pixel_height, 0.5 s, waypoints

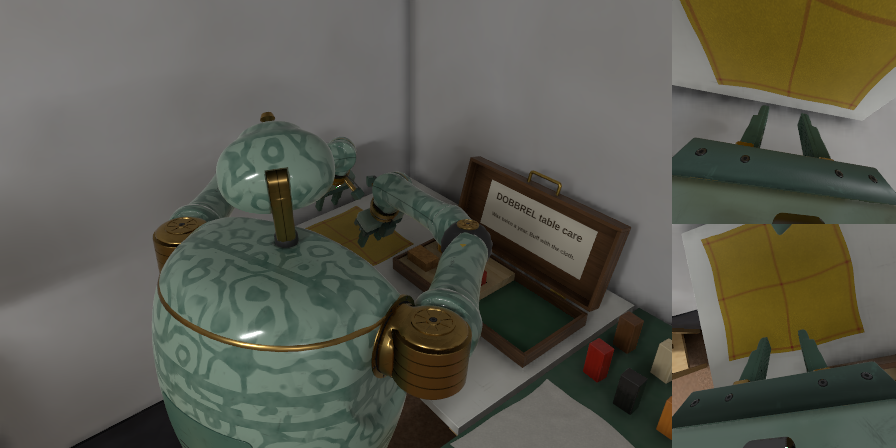R 24 849 1196, -26 89 37, 84 2 55, 40. L -88 849 1378, -25 90 36, -84 -1 -54, 42. Base. Camera 923, -4 56 83, 100 7 0

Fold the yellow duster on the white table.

R370255015502496500500 L325219018500495500499 B500500500
